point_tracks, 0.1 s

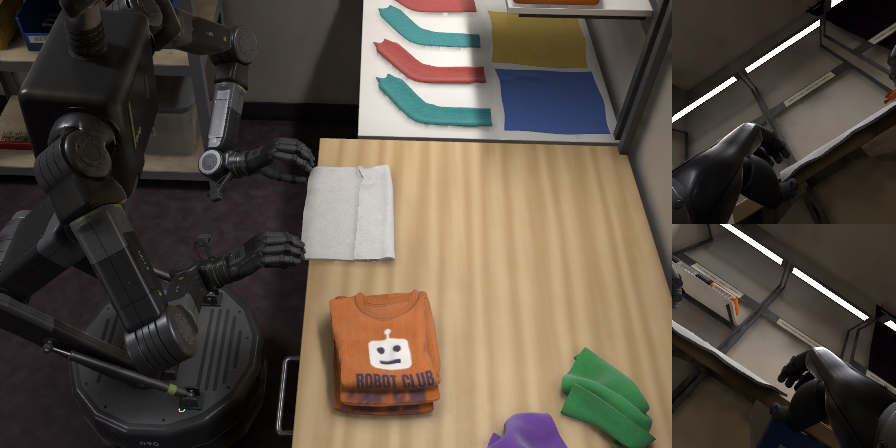R -84 62 1584, 93 14 34, 34 -68 -65, 30, tips 15 24 124, 21 69 125, 4 69 125, -13 70 121, -28 71 109. L -72 -116 1748, 93 36 8, -30 60 75, 31, tips 15 -24 124, 21 -70 125, 4 -70 125, -13 -70 122, -27 -72 109. Base. Camera 2009, 0 -68 -74
0: (237.5, 245.3, 1.544)
1: (290.6, 261.0, 1.601)
2: (298.0, 245.0, 1.568)
3: (0.015, 0.024, 0.124)
4: (0.021, 0.069, 0.125)
5: (0.004, 0.069, 0.125)
6: (-0.013, 0.070, 0.121)
7: (-0.028, 0.071, 0.109)
10: (253.6, 152.4, 1.738)
11: (300.2, 178.9, 1.767)
12: (306.1, 164.5, 1.729)
13: (0.015, -0.024, 0.124)
14: (0.021, -0.070, 0.125)
15: (0.004, -0.070, 0.125)
16: (-0.013, -0.070, 0.122)
17: (-0.027, -0.072, 0.109)
base: (0.000, 0.000, 0.000)

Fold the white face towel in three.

0: (244.3, 245.0, 1.546)
1: (296.9, 260.8, 1.603)
2: (304.6, 244.9, 1.570)
3: (0.015, 0.023, 0.124)
4: (0.021, 0.070, 0.125)
7: (-0.028, 0.071, 0.110)
10: (259.5, 153.8, 1.739)
11: (305.9, 180.3, 1.767)
12: (312.0, 166.0, 1.730)
15: (0.004, -0.069, 0.125)
17: (-0.027, -0.073, 0.109)
